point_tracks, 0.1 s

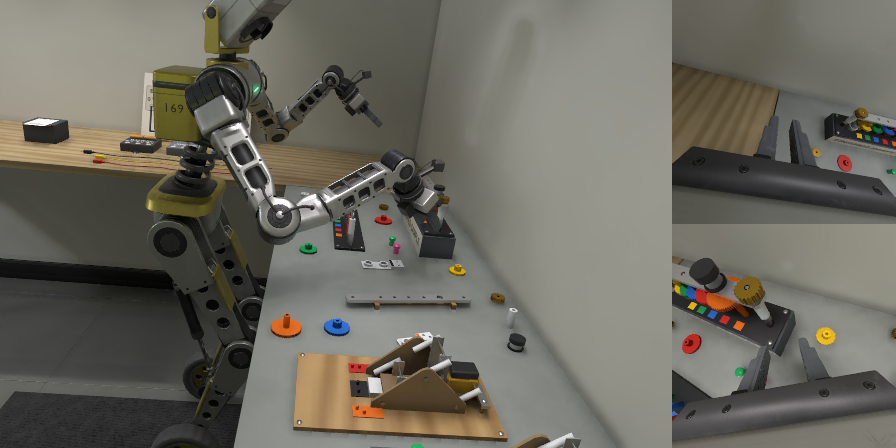R 230 -5 1219, 46 58 67, 60 36 -72, 41. L 139 -338 1641, 72 63 30, 6 38 -92, 17. Base. Camera 535, 10 -92 -37
0: (410.7, 190.6, 1.139)
1: (419.1, 216.7, 1.241)
2: (437.1, 225.4, 1.198)
10: (351.4, 95.6, 1.605)
11: (377.6, 122.2, 1.624)
12: (376.1, 120.2, 1.658)
base: (0.000, 0.000, 0.000)

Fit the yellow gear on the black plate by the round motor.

0: (410.0, 190.1, 1.138)
1: (418.6, 216.2, 1.240)
2: (436.6, 224.9, 1.197)
10: (350.8, 95.3, 1.604)
11: (377.1, 121.8, 1.623)
12: (375.6, 119.8, 1.657)
base: (0.017, 0.000, 0.006)
